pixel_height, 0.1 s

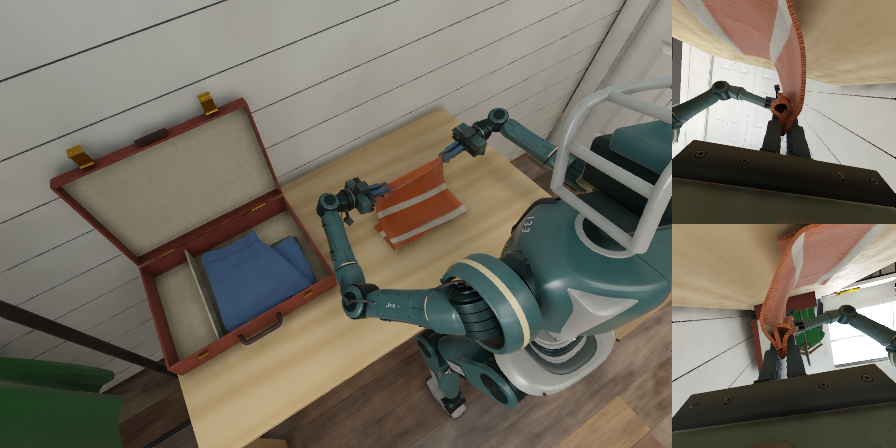R 279 877 809, -85 26 -46, 48 0 -88, 8. L 76 879 694, 85 25 47, -49 0 87, 9. Base. Camera 1006, -8 84 54, 100 9 0

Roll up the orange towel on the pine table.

R448150161497500506497 L386182159503500494498 B500500500
